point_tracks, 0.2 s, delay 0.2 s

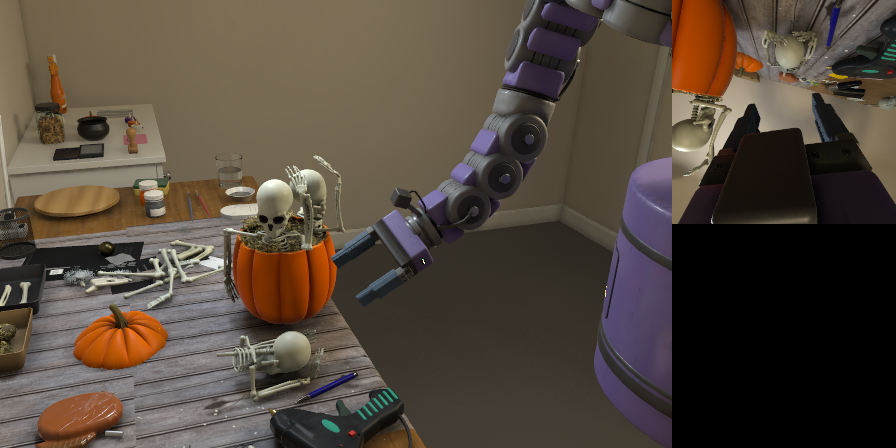R 27 87 1017, -83 56 1, 45 67 -60, 76. Base. Camera 638, 1 -92 -39
0: (413.0, 235.0, 1.016)
1: (338.0, 256.2, 1.045)
2: (365.7, 298.8, 0.988)
base: (0.000, 0.000, 0.000)

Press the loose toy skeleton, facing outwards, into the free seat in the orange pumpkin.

0: (391.6, 277.5, 1.022)
1: (315.9, 290.3, 1.051)
2: (334.0, 330.0, 0.977)
